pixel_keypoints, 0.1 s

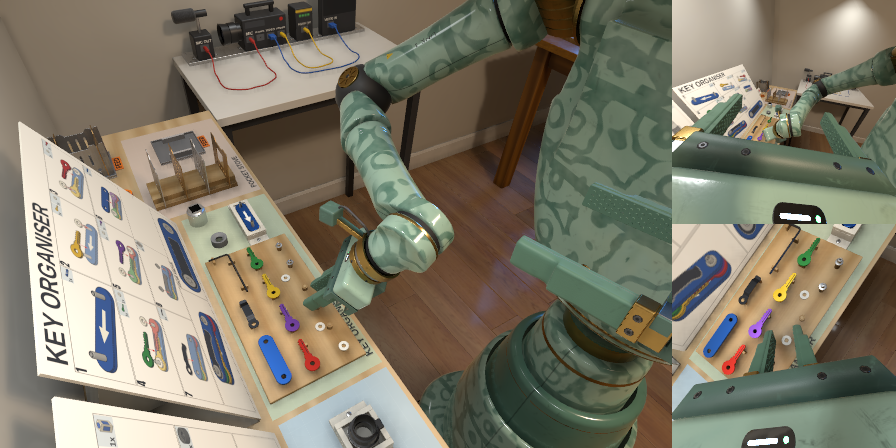R -30 107 666, -60 45 66, 27 -66 70, 26. L 176 1 326, -67 -46 58, 74 -36 57, 110. Base. Camera 577, 1 -73 -69

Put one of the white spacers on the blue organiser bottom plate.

R530558503 L895642500
